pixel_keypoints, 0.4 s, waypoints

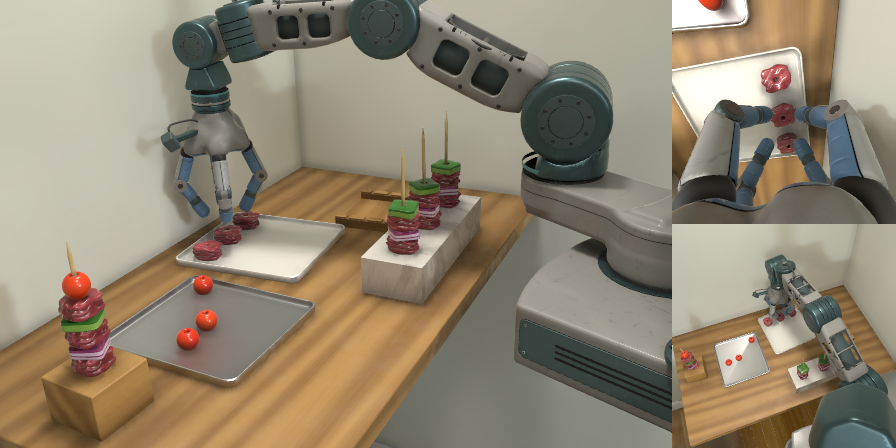R -182 -32 1189, 6 91 40, -22 -38 90, 47, tips 0 -33 158, 33 0 157, 0 33 157, -33 0 157. Base. Camera 507, -5 -91 -40

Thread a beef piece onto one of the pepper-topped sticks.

R382402514391518512390493515t500499500i500500500m500500500r500500500 B500500500
